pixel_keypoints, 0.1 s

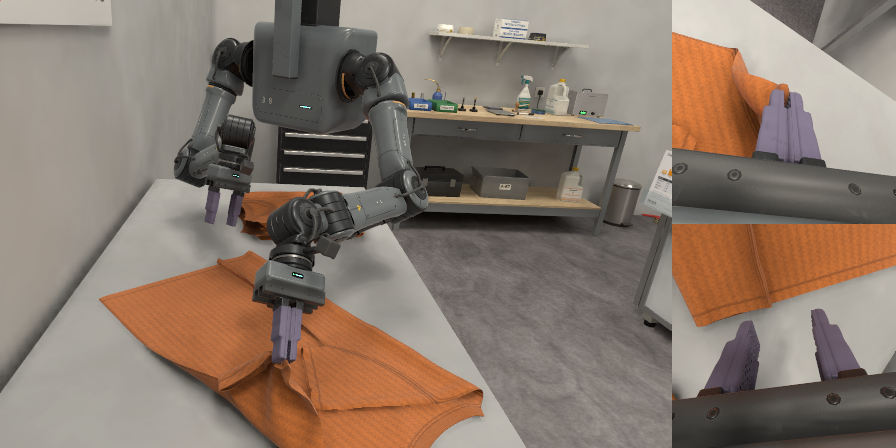R -269 -11 1191, -20 98 6, -69 -10 -72, 49. L -71 177 697, -3 85 -52, -87 -28 -41, 3. Base. Camera 1344, 8 -93 -35

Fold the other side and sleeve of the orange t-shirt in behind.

R395417500397494500372489500 L431571499412686500426690496 B497503521
